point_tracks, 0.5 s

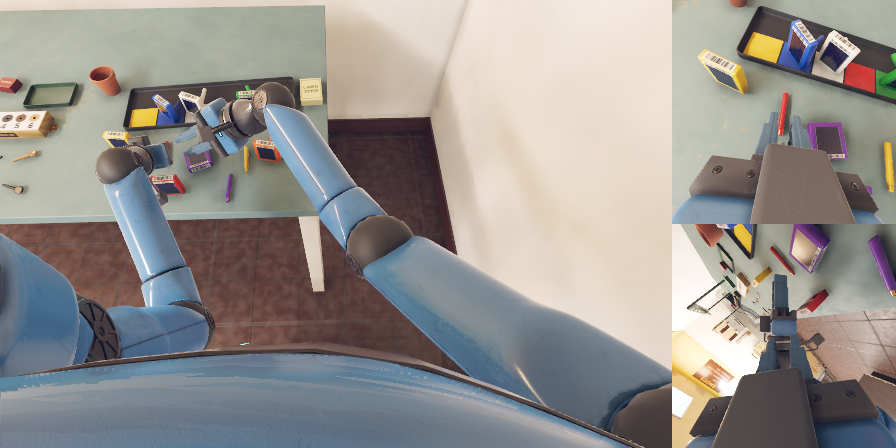R -302 -164 721, -87 20 46, 43 77 48, 20. L -428 -172 853, -16 -31 94, 98 -20 10, 19. Camera 733, 0 -45 -89
0: (229.7, 123.6, 0.665)
1: (180.8, 134.2, 0.711)
2: (193.0, 151.1, 0.730)
10: (139.7, 158.9, 0.740)
11: (166.0, 150.4, 0.854)
12: (149.2, 153.2, 0.851)

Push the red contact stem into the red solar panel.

0: (229.8, 123.5, 0.666)
1: (180.8, 134.1, 0.712)
2: (193.0, 151.1, 0.731)
10: (146.2, 159.3, 0.773)
11: (171.5, 153.6, 0.890)
12: (155.5, 156.4, 0.886)
